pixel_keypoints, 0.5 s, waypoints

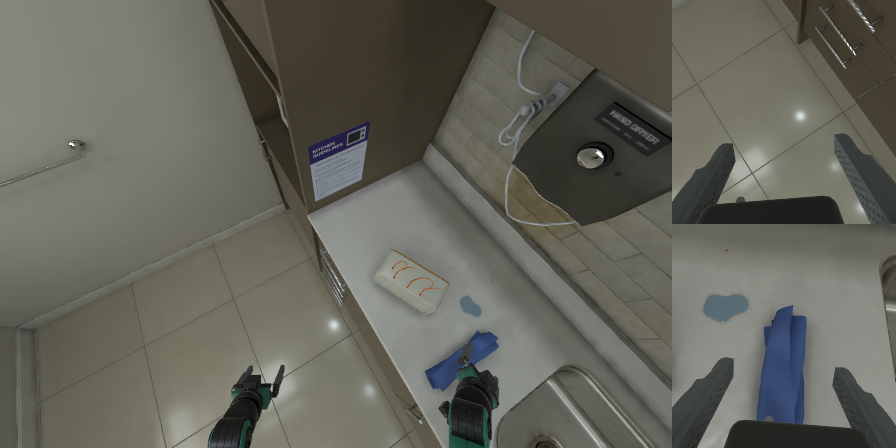R 387 373 669, 57 2 82, 52 77 -37, 80. L -200 417 716, -1 5 100, 100 -2 1, 80. Base. Camera 908, 0 -44 -90

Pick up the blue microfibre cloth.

R626736589 L423750587 B500500500
